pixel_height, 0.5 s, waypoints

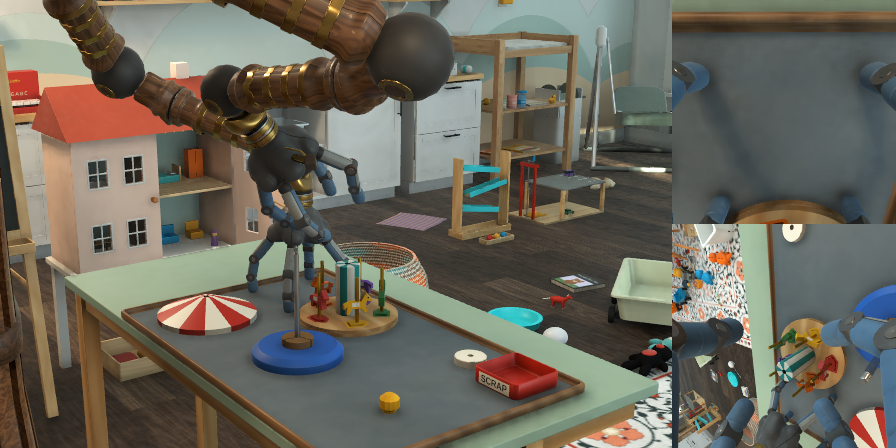R -21 406 1605, 54 77 33, -84 45 31, 101, tips 0 -63 179, 59 0 179, 0 58 179, -58 0 179. L -82 654 1912, -1 100 1, 18 -1 98, 180, tips 0 100 179, 100 0 179, 0 -100 179, -101 2 179. Camera 679, 0 26 97, 100 1 0

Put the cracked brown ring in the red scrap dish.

R308263176501500498498t500504500i501500500m500502500r498500500 L298287025500500500499t500500500i500500500m500500501r501498500
